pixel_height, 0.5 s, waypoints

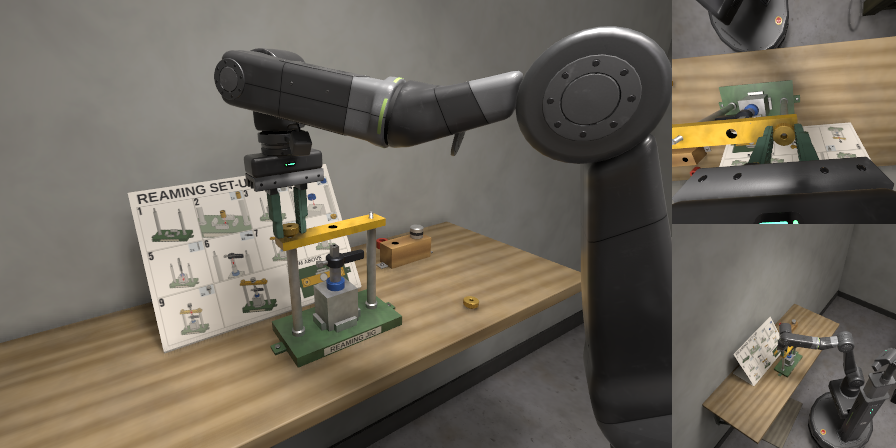R -83 209 554, 0 100 0, -87 0 -49, 29. Base. Camera 435, -1 35 94, 100 4 0

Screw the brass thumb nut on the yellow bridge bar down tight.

R288226226500626500471 B500500500
